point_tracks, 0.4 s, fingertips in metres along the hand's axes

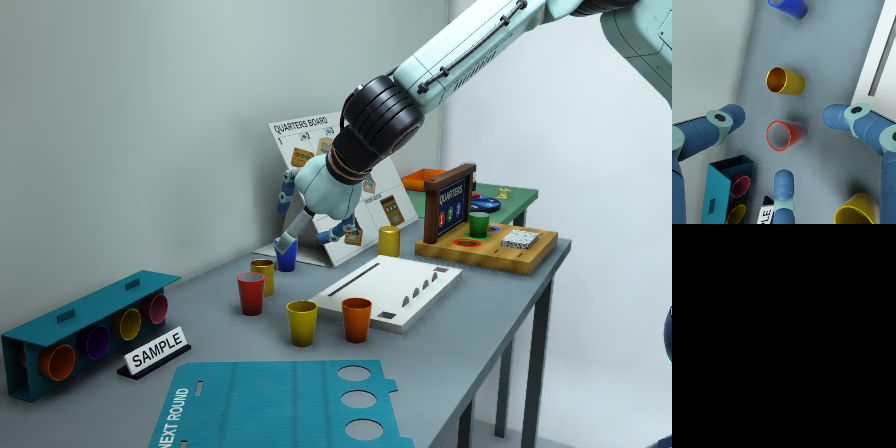R -58 8 964, -46 54 70, 46 82 -34, 68, tips 0 -42 147, 36 21 146, -36 21 147. Base. Camera 398, 1 -96 -26
0: (333.2, 180.1, 0.880)
1: (282.9, 204.0, 0.979)
2: (309.2, 253.3, 0.950)
3 thumb: (0.000, -0.042, 0.147)
4 index: (0.036, 0.021, 0.146)
5 middle: (-0.036, 0.021, 0.147)
base: (0.000, 0.000, 0.000)

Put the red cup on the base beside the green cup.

0: (314.9, 196.4, 0.893)
1: (252.8, 221.4, 0.972)
2: (285.8, 269.7, 0.953)
4 index: (0.037, 0.021, 0.146)
5 middle: (-0.037, 0.021, 0.147)
